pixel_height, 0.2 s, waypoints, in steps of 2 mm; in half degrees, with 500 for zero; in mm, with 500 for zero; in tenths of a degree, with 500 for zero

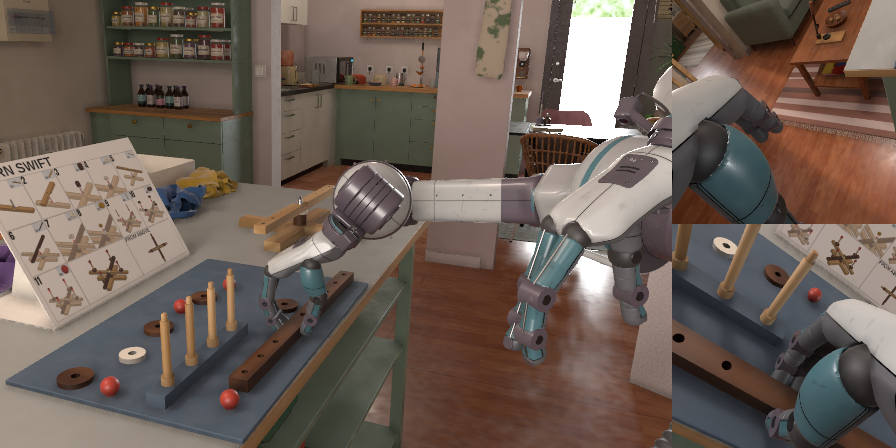R -58 450 928, 0 100 0, -94 0 35, 23, tips 22 38 153, 34 81 154, 10 82 154. L 236 242 515, 0 100 0, 90 0 44, 119, tips 21 14 152, 30 -130 154, 6 -130 154. Base. Camera 1331, 1 28 96, 100 -3 0

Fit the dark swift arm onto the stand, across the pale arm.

R294308451500500500485t504536485i498483494m499481492 L581321545
